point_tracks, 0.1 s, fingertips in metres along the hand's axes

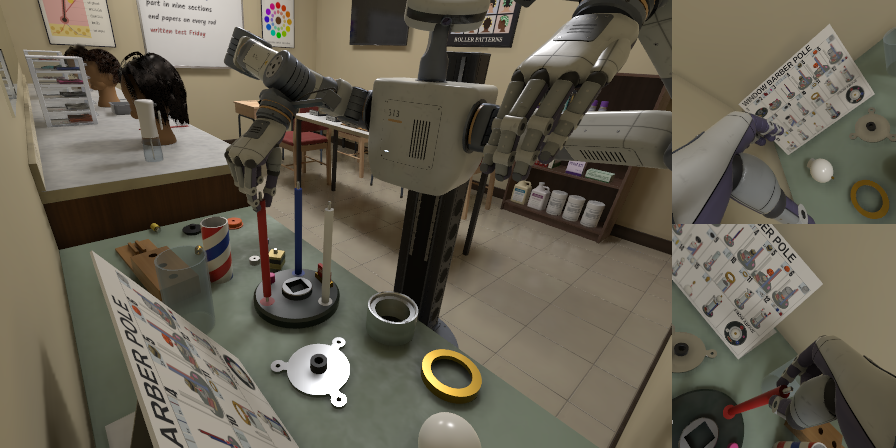R -130 -38 602, -3 91 42, -52 34 -78, 2, tips 16 35 124, 16 59 125, 7 45 62, -11 43 56, -22 42 51. L 202 -73 372, -5 90 44, 80 -23 56, 96, tips 15 12 123, 21 -106 124, 4 -106 125, -13 -107 122, -28 -104 102. Base. Camera 470, 5 -90 -44
0: (256.2, 130.8, 0.551)
1: (264.8, 199.2, 0.610)
2: (256.0, 203.0, 0.593)
3 thumb: (0.016, 0.035, 0.124)
4 index: (0.016, 0.059, 0.125)
5 middle: (0.007, 0.045, 0.062)
6 ring: (-0.011, 0.043, 0.056)
7 little: (-0.022, 0.042, 0.051)
10: (560.1, 27.6, 0.320)
11: (547.4, 149.4, 0.405)
12: (494.1, 162.2, 0.340)
13 thumb: (0.015, 0.012, 0.123)
14 index: (0.021, -0.106, 0.124)
15 middle: (0.004, -0.106, 0.125)
16 ring: (-0.013, -0.107, 0.122)
17 little: (-0.028, -0.104, 0.102)
base: (0.000, 0.000, 0.000)

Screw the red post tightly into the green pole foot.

0: (256.0, 132.2, 0.551)
1: (264.3, 200.7, 0.609)
2: (256.4, 204.1, 0.594)
3 thumb: (0.018, 0.060, 0.114)
4 index: (0.021, 0.034, 0.113)
10: (560.0, 27.5, 0.320)
11: (547.3, 149.3, 0.405)
12: (493.9, 162.1, 0.340)
